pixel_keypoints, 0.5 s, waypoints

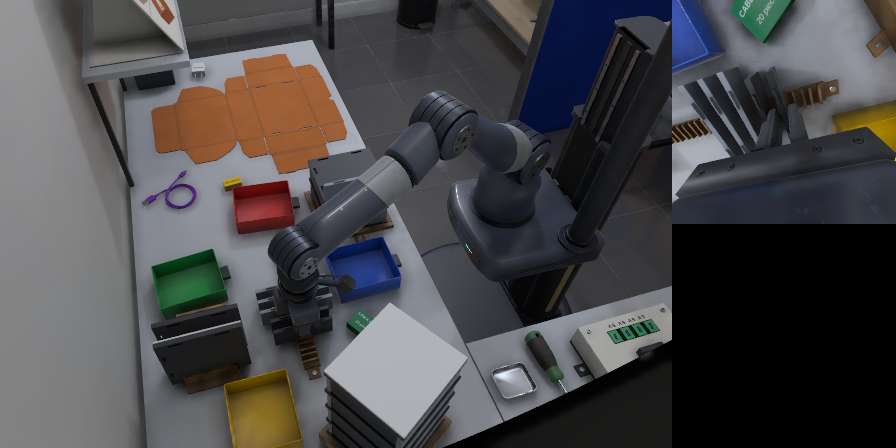R -64 193 1047, 1 66 75, 28 72 -63, 16. Base. Camera 969, -1 -66 -76

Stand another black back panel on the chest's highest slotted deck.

R462602509465647504467660514
